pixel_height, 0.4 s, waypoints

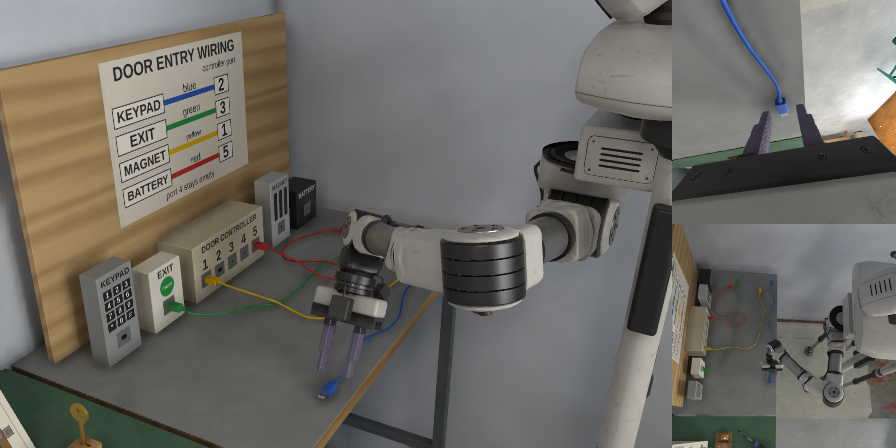R 0 653 916, -22 86 -46, 90 -1 -44, 35. Base. Camera 692, 0 40 92, 100 0 0

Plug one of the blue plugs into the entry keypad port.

R332380015500500500500 B500500500
